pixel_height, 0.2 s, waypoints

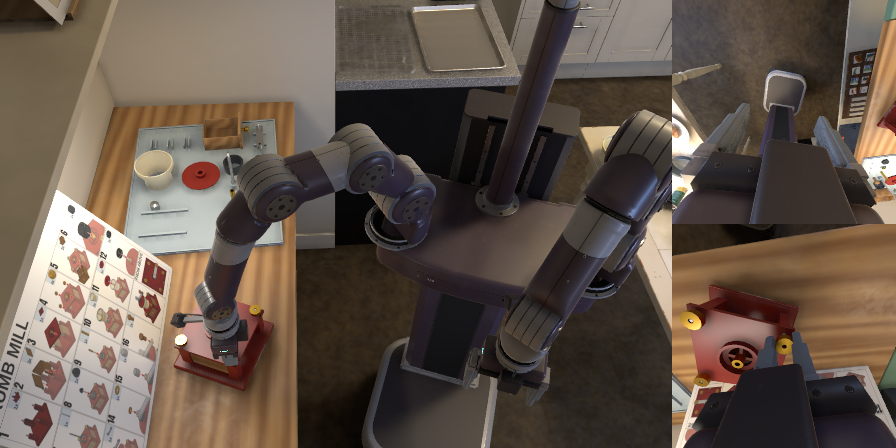R -222 1167 574, -1 100 0, 11 0 -99, 24. L 279 956 409, 0 100 0, -96 0 29, 94. Base. Camera 1292, 0 78 62, 100 0 0

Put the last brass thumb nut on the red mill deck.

R231355113500500500496 L498386336500500500500 B500500500
